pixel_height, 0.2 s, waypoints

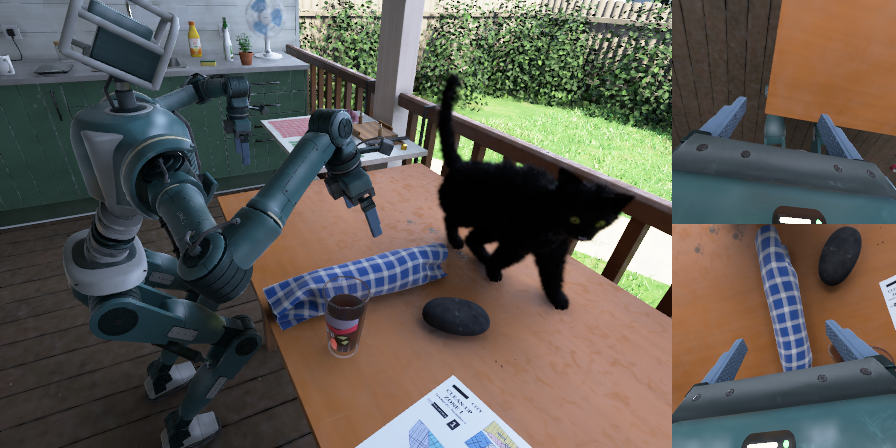R 67 401 666, 34 93 15, 39 0 -92, 110. L -285 466 1129, -1 100 -2, 40 -2 -91, 100. Base. Camera 615, 2 54 84, 100 -3 0

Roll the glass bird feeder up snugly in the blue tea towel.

done
